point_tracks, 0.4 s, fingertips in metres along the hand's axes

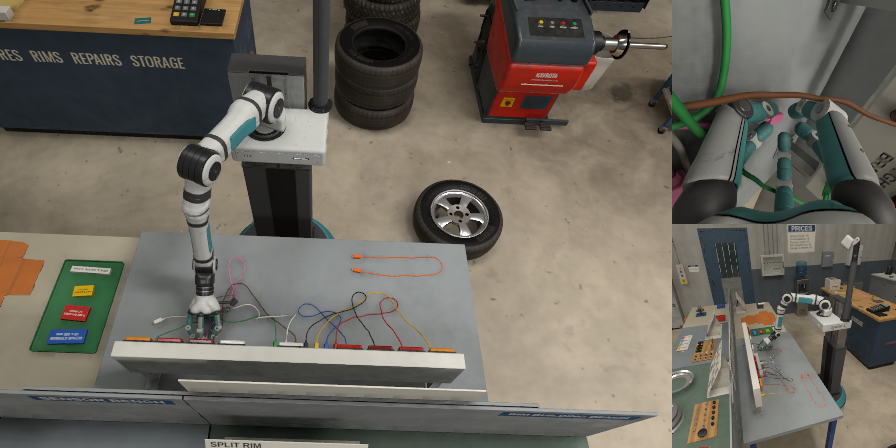R -449 387 1533, -3 100 6, -57 3 -82, 30, tips 0 -25 147, 21 -7 147, 13 18 147, -13 18 147, -21 -7 147. Base. Camera 2393, 4 -54 -84
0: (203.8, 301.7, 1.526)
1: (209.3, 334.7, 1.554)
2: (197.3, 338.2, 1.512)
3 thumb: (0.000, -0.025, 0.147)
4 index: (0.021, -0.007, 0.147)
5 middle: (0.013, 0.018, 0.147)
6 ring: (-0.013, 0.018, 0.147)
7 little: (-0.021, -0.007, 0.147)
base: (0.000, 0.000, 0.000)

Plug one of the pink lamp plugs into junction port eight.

0: (204.0, 301.5, 1.531)
1: (206.8, 335.2, 1.549)
2: (200.3, 337.1, 1.526)
3 thumb: (0.000, -0.013, 0.143)
4 index: (0.007, -0.002, 0.142)
5 middle: (0.004, 0.005, 0.142)
6 ring: (-0.004, 0.006, 0.142)
7 little: (-0.006, -0.002, 0.142)
